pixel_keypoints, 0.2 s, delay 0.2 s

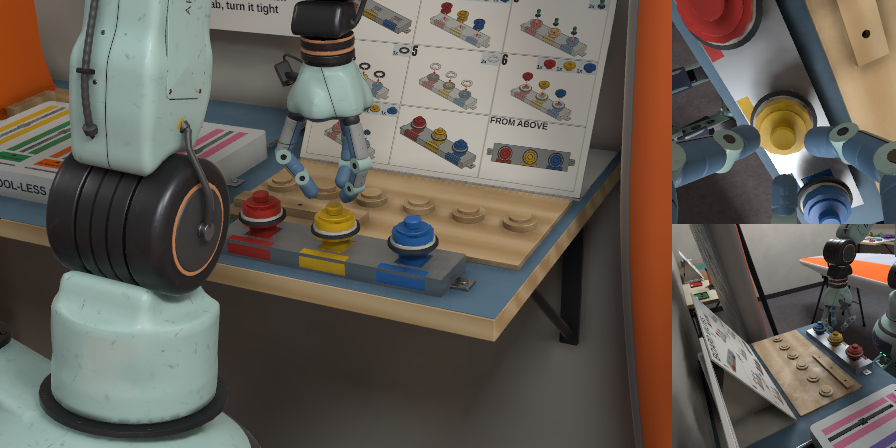R -2 -45 1292, 4 91 41, 99 -8 9, 32, tips 0 -26 145, 20 12 145, -20 12 145. Camera 1431, -4 -91 -41

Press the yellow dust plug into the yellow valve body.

R481185460456347461516340462t500493501i508505501m492505501
